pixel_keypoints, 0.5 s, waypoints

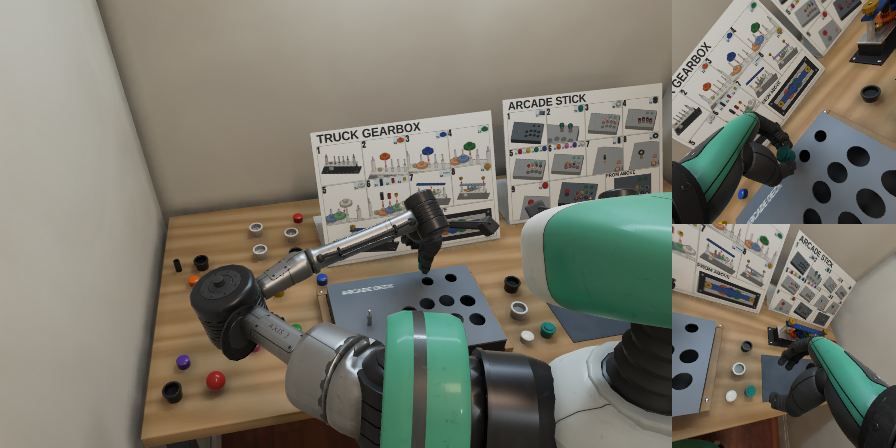R 401 78 862, 2 78 63, 33 -60 73, 43, tips 15 18 124, 24 76 125, 6 76 125, -10 40 67, -22 39 60. L 177 75 985, 1 78 62, -16 62 -77, 16, tips 16 -31 124, 23 -61 125, 6 -63 125, -10 -42 56, -22 -41 51. Base. Camera 789, -2 -78 -63

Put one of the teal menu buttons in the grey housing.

R750484500729586498729547502t500500500i500500500m500500500r500499500l500500500 L597500517592574522592563511t501489497i499505498m500506498r500499499l501501501 B500500499
